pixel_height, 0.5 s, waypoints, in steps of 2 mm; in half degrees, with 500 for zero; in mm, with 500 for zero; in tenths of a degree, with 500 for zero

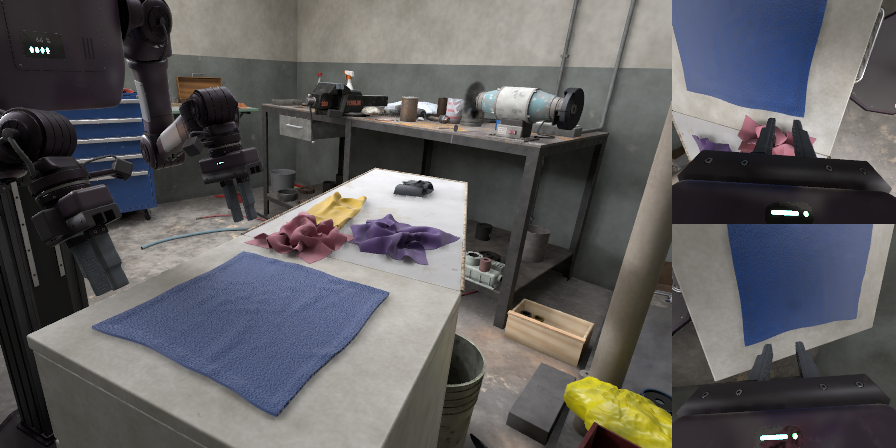R -295 278 501, 41 89 -20, 79 -46 -40, 33. L -168 267 771, 27 96 -13, -86 30 42, 24. Base. Camera 1160, 1 34 94, 100 -4 0

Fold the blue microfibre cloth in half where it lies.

R109286438500500500500 L244217443 B500500500
